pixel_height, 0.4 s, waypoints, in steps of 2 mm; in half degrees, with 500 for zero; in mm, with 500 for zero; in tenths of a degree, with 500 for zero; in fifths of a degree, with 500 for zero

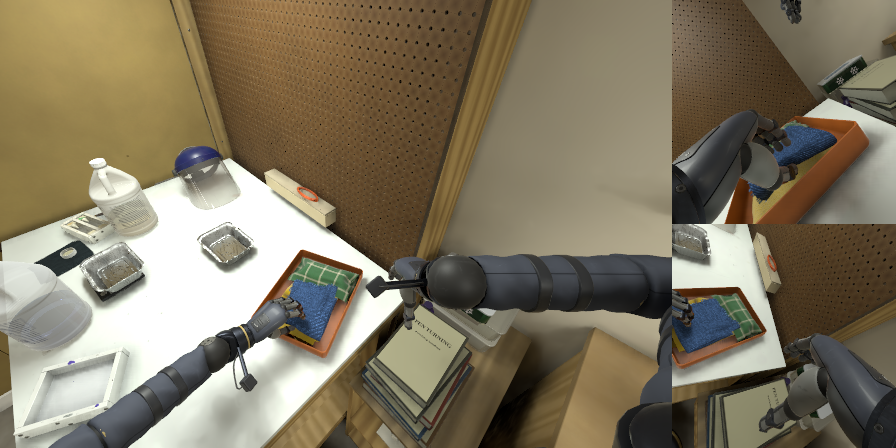R 136 496 321, 0 100 0, -8 0 100, 96, tips 15 -11 123, 21 105 124, 4 105 126, -13 105 122, -27 102 104. L -111 699 377, 46 78 42, -58 62 -52, 27, tips 15 -26 125, 21 -68 125, 4 -68 126, -13 -69 122, -27 -70 110. Base. Head -14 42. Camera 1619, 0 67 74, 100 0 0

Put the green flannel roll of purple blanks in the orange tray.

R400296562m500500500r500500500l500501500 L288324465499500501507t500503500i500497500m500496500r500496500l500496500 B500500500 E499500
